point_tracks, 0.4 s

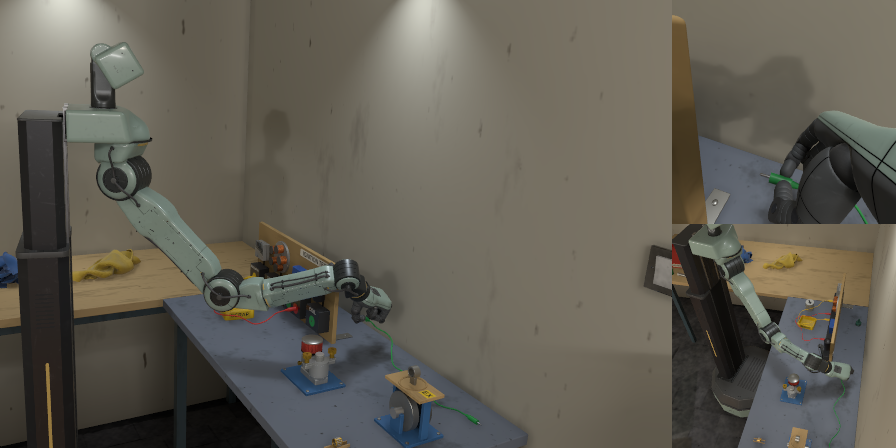R 92 292 1934, -17 79 59, 89 -13 44, 0, tips 22 42 129, 25 66 131, 8 54 76, -13 52 68. Base. Camera 830, 7 -97 -24
0: (373.5, 290.7, 1.863)
1: (362.5, 320.4, 1.929)
2: (368.3, 319.1, 1.938)
3: (0.022, 0.042, 0.129)
4: (0.025, 0.066, 0.131)
5: (0.008, 0.054, 0.076)
6: (-0.013, 0.052, 0.068)
base: (0.000, 0.000, 0.000)

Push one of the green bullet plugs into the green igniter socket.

0: (373.4, 260.6, 1.837)
1: (371.1, 294.4, 1.898)
2: (377.3, 292.7, 1.904)
3: (0.024, 0.052, 0.124)
4: (0.027, 0.055, 0.125)
5: (0.009, 0.053, 0.076)
6: (-0.013, 0.052, 0.067)
base: (0.000, 0.000, -0.001)
